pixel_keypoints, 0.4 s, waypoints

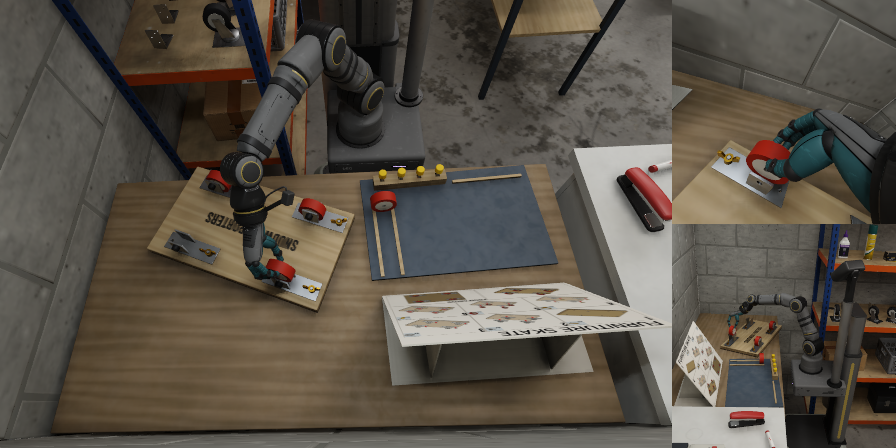R -127 89 813, 41 52 75, -38 84 -38, 19, tips 13 22 104, 21 53 106, 6 53 105. Base. Camera 890, -5 -44 -90

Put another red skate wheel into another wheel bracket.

R410529540444561532440576539t503520494i498489496m500491497 B500500500
